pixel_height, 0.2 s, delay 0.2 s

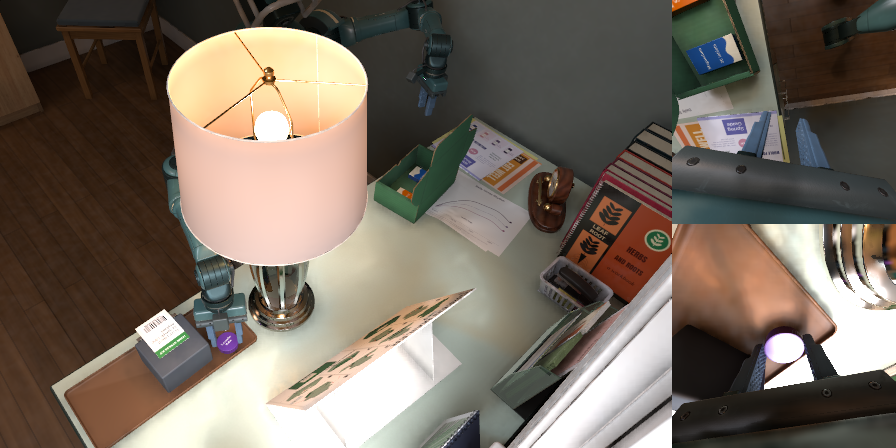R -203 1110 611, 6 98 -19, 98 -3 17, 48. L 320 973 1345, -2 100 0, -35 0 94, 34. Base. Camera 1136, 3 75 66, 100 -5 0

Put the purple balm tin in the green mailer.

R224330057500500500494 L424106163 B500500500
